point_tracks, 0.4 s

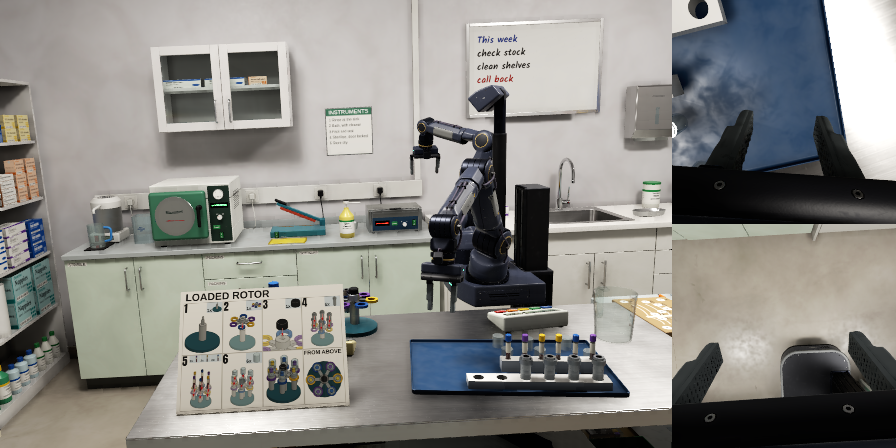R 422 -253 2612, 3 89 45, 100 -6 6, 110. L 293 230 1520, -3 100 3, -91 -4 42, 52. Base. Camera 690, -4 -98 -19
0: (424.5, 146.2, 2.558)
1: (409.9, 170.9, 2.609)
2: (436.7, 169.4, 2.616)
10: (441.8, 262.7, 1.516)
11: (427.6, 304.4, 1.536)
12: (453.3, 307.0, 1.505)
base: (0.000, 0.000, 0.000)

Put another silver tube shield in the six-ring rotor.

0: (424.6, 146.1, 2.558)
1: (410.0, 170.8, 2.608)
2: (436.8, 169.4, 2.616)
10: (474.1, 270.5, 1.449)
11: (459.4, 314.5, 1.464)
12: (487.4, 316.5, 1.442)
